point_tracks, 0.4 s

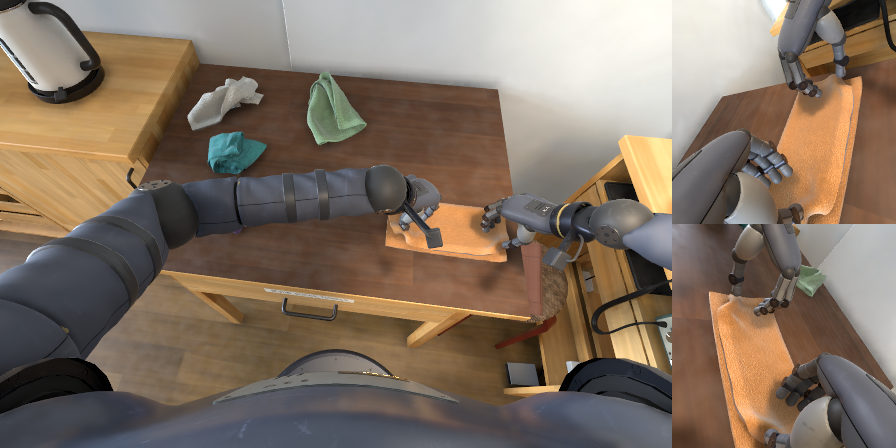R 337 23 683, -1 46 89, -59 -72 36, 33, tips 15 23 124, 21 71 125, 4 71 125, -13 71 122, -28 73 110. L 165 -8 690, 1 46 89, -80 54 -26, 31, tips 15 -24 124, 21 -70 126, 4 -70 125, -13 -70 122, -28 -72 109. Base. Head 0 62. Camera 1458, 0 -47 -88
0: (527.8, 204.5, 0.577)
1: (507.2, 243.4, 0.673)
2: (487.4, 224.7, 0.693)
3: (0.015, 0.023, 0.124)
4: (0.021, 0.071, 0.125)
5: (0.004, 0.071, 0.125)
6: (-0.013, 0.071, 0.122)
7: (-0.028, 0.073, 0.110)
10: (427.0, 187.6, 0.584)
11: (404.6, 225.8, 0.684)
12: (422.5, 212.9, 0.697)
13: (0.015, -0.024, 0.124)
14: (0.021, -0.070, 0.126)
15: (0.004, -0.070, 0.125)
16: (-0.013, -0.070, 0.122)
17: (-0.028, -0.072, 0.109)
base: (0.000, 0.000, 0.000)
head: (0.000, 1.082)

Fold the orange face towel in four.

0: (532.5, 213.8, 0.576)
1: (509.0, 249.9, 0.675)
2: (489.1, 230.0, 0.693)
3: (0.015, 0.022, 0.124)
4: (0.021, 0.072, 0.125)
5: (0.004, 0.072, 0.125)
6: (-0.012, 0.071, 0.122)
7: (-0.028, 0.074, 0.110)
10: (416.9, 196.1, 0.591)
11: (397.9, 231.9, 0.692)
12: (416.1, 218.4, 0.704)
13: (0.015, -0.023, 0.124)
15: (0.004, -0.071, 0.125)
16: (-0.013, -0.071, 0.122)
17: (-0.028, -0.073, 0.109)
